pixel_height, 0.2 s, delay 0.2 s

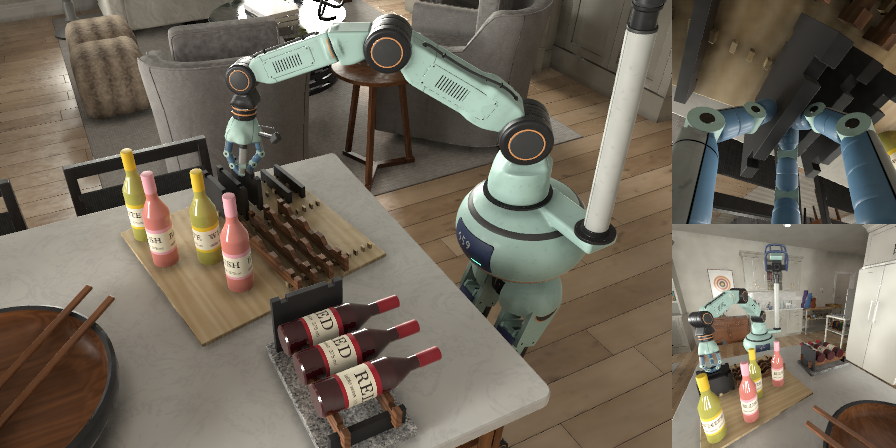R -249 845 1354, -10 99 -8, -80 -13 -58, 6, tips 0 -15 145, 5 7 142, -6 8 142. Base. Camera 954, -1 60 80, 100 2 0

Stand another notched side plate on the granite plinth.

R250151175501493500517t500529480i475481476m525481476 B500500500
